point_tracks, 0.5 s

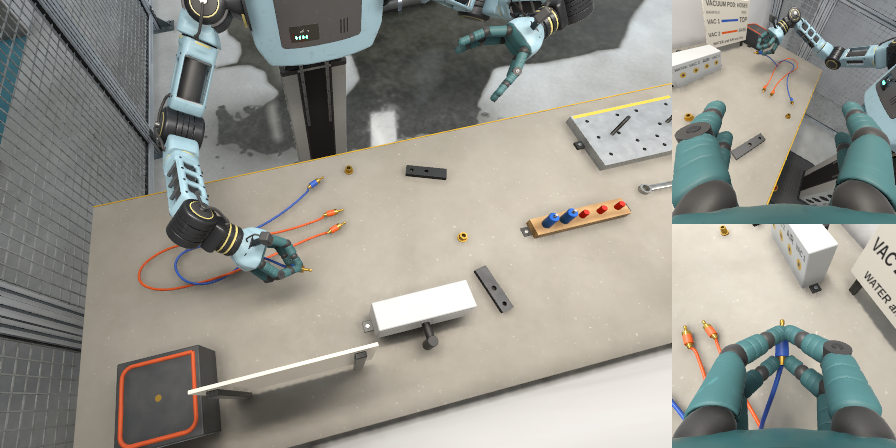R -95 89 753, 73 41 55, -16 88 -44, 0, tips 19 -4 130, 19 6 131, -19 7 130, -19 -12 130. L 311 -334 765, -81 57 13, -57 -82 6, 112, tips 19 66 131, 19 -66 131, -19 -66 131, -19 66 131. Base. Camera 828, -3 -45 -89
0: (240.6, 244.0, 0.687)
1: (291.2, 260.8, 0.757)
2: (289.1, 269.6, 0.749)
3: (0.019, -0.004, 0.130)
4: (0.019, 0.006, 0.131)
5: (-0.019, 0.007, 0.130)
6: (-0.019, -0.012, 0.130)
10: (528.9, 31.8, 0.749)
11: (461.7, 43.5, 0.768)
12: (498.0, 92.1, 0.761)
13: (0.019, 0.066, 0.131)
14: (0.019, -0.066, 0.131)
15: (-0.019, -0.066, 0.131)
16: (-0.019, 0.066, 0.131)
base: (0.000, 0.000, 0.000)

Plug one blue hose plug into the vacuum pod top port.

0: (210.0, 240.9, 0.694)
1: (259.4, 270.0, 0.751)
2: (254.1, 278.3, 0.743)
3: (0.019, 0.019, 0.116)
4: (0.019, -0.028, 0.106)
5: (-0.019, -0.024, 0.108)
6: (-0.019, 0.019, 0.110)
10: (528.7, 31.7, 0.749)
11: (461.4, 43.4, 0.768)
12: (497.8, 92.0, 0.761)
